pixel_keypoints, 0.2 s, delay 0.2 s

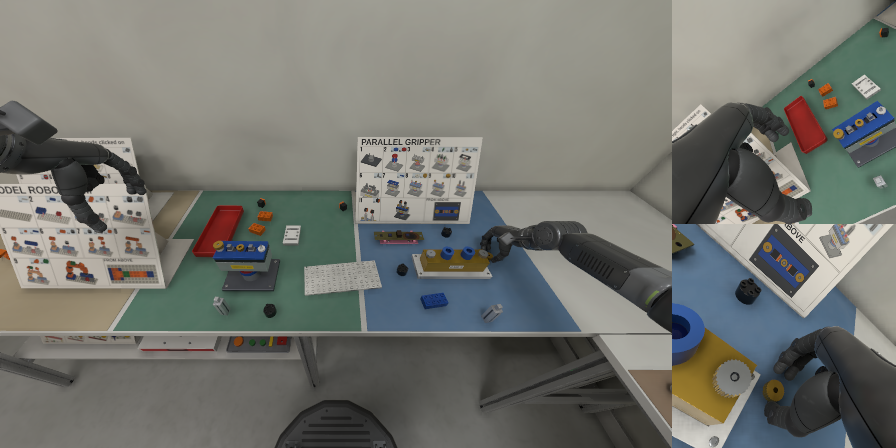R 492 92 759, 0 71 71, -6 -70 71, 33, tips 15 23 124, 24 70 126, 6 71 126, -10 40 67, -21 39 60. L -360 -32 393, 0 71 71, -1 71 -71, 76, tips 15 -1 124, 24 -92 125, 7 -93 125, -10 -40 66, -21 -39 60. Base. Head 0 45. Camera 1470, 0 -71 -71

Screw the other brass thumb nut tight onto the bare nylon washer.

R670505509654550516648537501t500507500i500489500m500490500r500500500l499500500 L222364499262499504299445495t500500501i500500500l500500500 B500500500 E500500
